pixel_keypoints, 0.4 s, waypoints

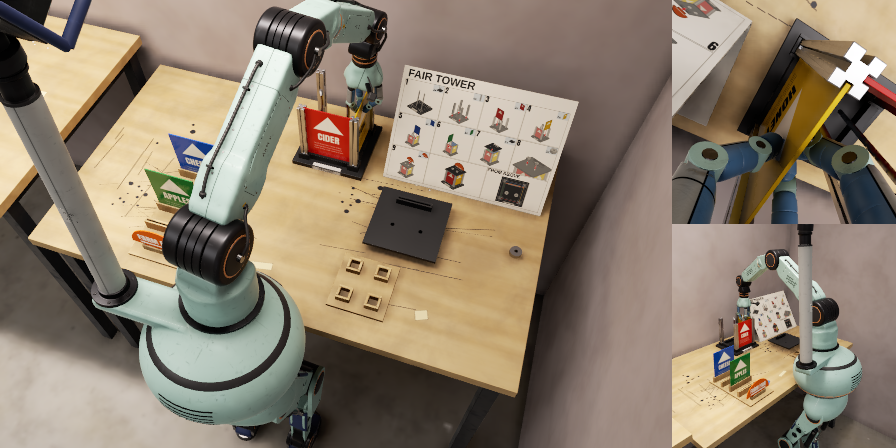R 66 -300 1517, -1 57 82, -94 -28 19, 0, tips 0 -9 145, 5 3 145, -4 3 145. Base. Camera 1252, -2 -57 -82

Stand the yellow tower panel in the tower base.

R526270500530326500519322501t500494501i506503501m494503501 B500499500
